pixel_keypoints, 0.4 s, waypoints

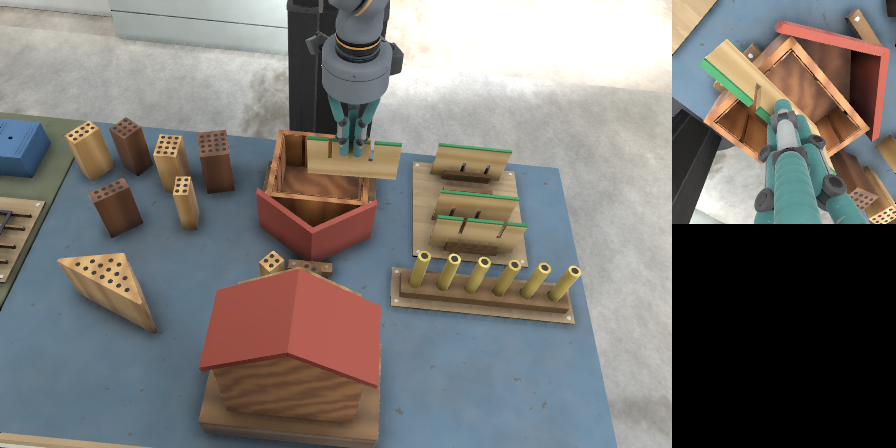R 26 -133 927, -2 58 81, -8 81 -58, 10. Base. Camera 1666, 6 -58 -81

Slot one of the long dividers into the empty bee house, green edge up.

R480306493482382490480394497
